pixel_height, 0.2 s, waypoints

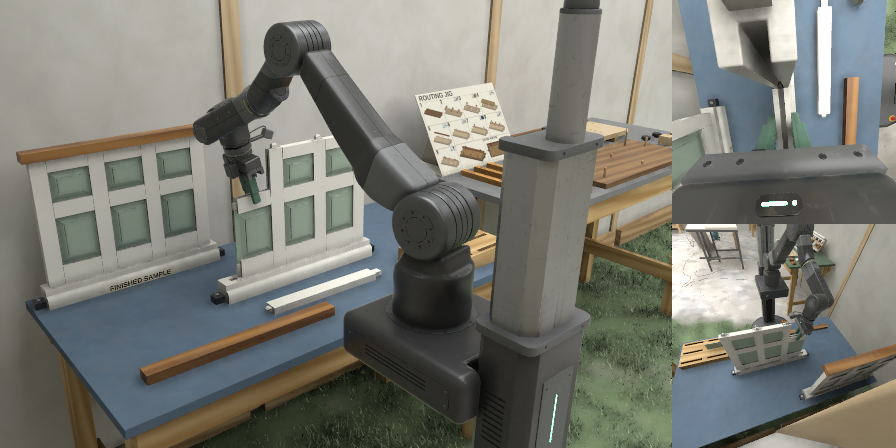R -214 559 1607, 20 97 16, 62 0 -78, 19. Base. Camera 821, 0 37 93, 100 0 0

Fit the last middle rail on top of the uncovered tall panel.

R252199255500500499481 B500500500
